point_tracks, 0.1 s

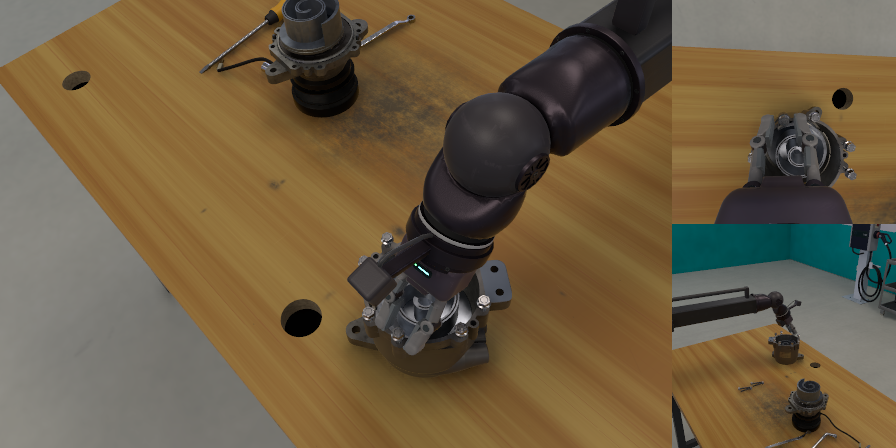R 59 94 544, -28 77 58, -71 -57 42, 22. Camera 628, -13 -58 -81
0: (453.2, 225.1, 0.475)
1: (418.6, 342.7, 0.535)
2: (383.4, 312.5, 0.553)

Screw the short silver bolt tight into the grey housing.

0: (453.6, 224.9, 0.476)
1: (420.3, 341.3, 0.537)
2: (382.0, 313.9, 0.551)
